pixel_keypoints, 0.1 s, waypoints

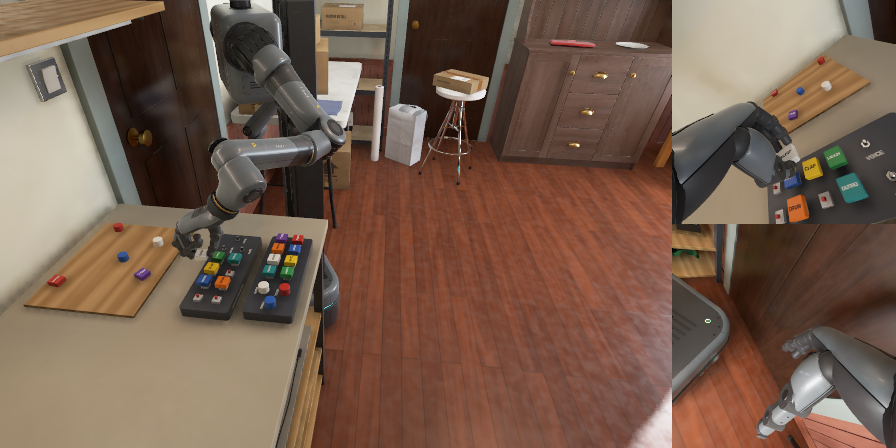R -402 -238 1886, 22 74 63, -90 40 -15, 96, tips 17 -13 122, 29 106 123, 6 107 125, -18 107 121. L -301 60 885, -9 82 56, 100 8 5, 22, tips 17 -29 123, 25 -68 125, 6 -67 124, -14 -43 56. Base. Camera 1468, 1 -82 -58

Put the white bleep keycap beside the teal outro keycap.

L373476505384542505372540507t501489497i500506499m500506499r500500500 B500500500
